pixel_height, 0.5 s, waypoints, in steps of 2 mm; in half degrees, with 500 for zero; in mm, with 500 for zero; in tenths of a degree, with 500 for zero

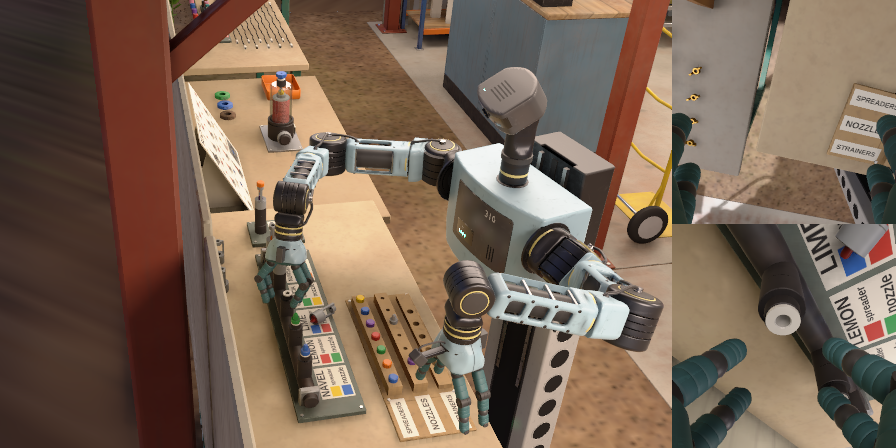R -66 1079 1391, -6 95 -32, 97 -3 -26, 47, tips 18 -31 131, 19 32 131, -19 31 131, -19 -31 131. L 235 950 976, 0 100 0, -45 0 89, 112, tips 19 66 131, 19 -66 131, -19 -66 131, -19 66 131. Base. Camera 2076, 2 54 84, 100 -5 0

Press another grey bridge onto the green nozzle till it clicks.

R283290503500500500501t500500500i500499500m500500500r500500500 L450394563500500500500
